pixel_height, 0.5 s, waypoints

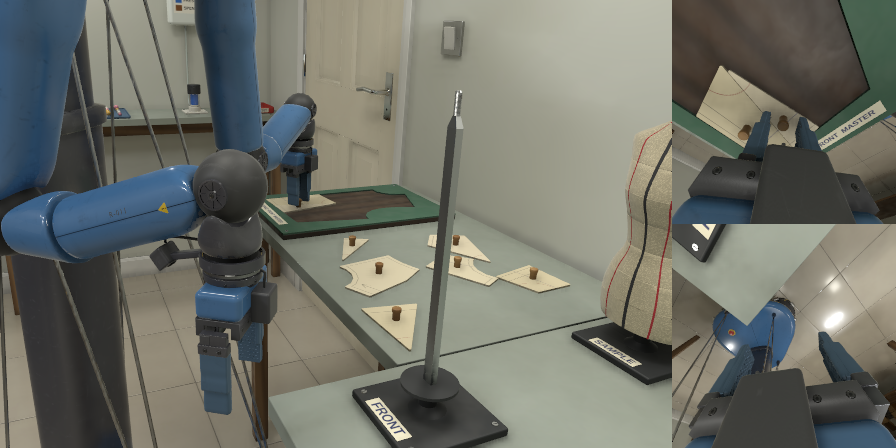R -102 383 576, 0 100 0, -19 0 -98, 94. L -79 417 1411, 0 100 0, -51 0 -86, 38. Base. Camera 456, 1 32 95, 100 -3 0

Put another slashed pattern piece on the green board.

R234373073 L320192068500500500500 B500500500
